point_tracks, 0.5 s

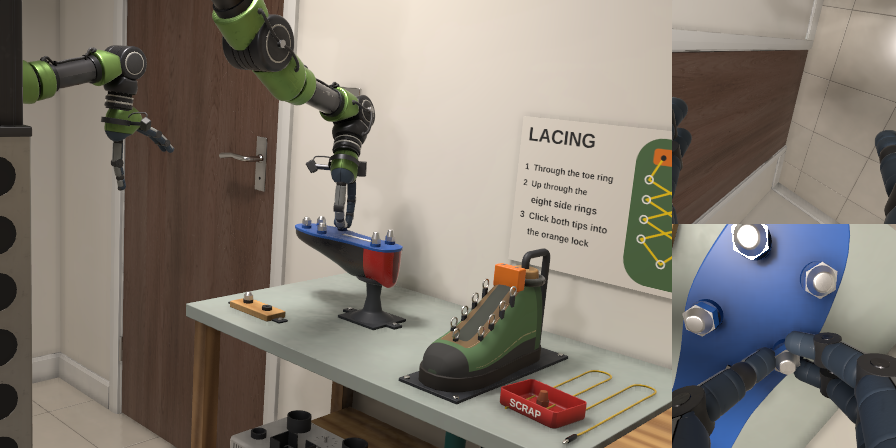R 13 -6 1749, -5 97 22, 19 -21 96, 8, tips 0 -14 144, 12 9 145, -12 13 146. L -439 -136 1864, 28 77 57, -56 61 -56, 126, tips 0 75 145, 12 -74 147, -12 -74 147. Base. Camera 1287, 6 -98 -19
0: (343.9, 165.0, 1.722)
1: (339.7, 221.7, 1.736)
2: (342.1, 219.0, 1.762)
3: (0.000, -0.014, 0.144)
4: (0.012, 0.009, 0.145)
5: (-0.012, 0.013, 0.146)
10: (120.4, 119.3, 1.795)
11: (120.4, 182.4, 1.824)
12: (164.5, 145.7, 1.905)
13: (0.000, 0.075, 0.145)
14: (0.012, -0.074, 0.147)
15: (-0.012, -0.074, 0.147)
base: (0.000, 0.000, 0.000)

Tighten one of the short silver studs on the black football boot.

0: (343.4, 164.6, 1.727)
1: (336.6, 220.2, 1.749)
2: (345.8, 220.2, 1.752)
3: (0.000, -0.005, 0.141)
4: (0.012, 0.008, 0.144)
5: (-0.012, 0.005, 0.143)
10: (120.5, 119.4, 1.796)
11: (120.4, 182.4, 1.824)
12: (164.5, 145.7, 1.905)
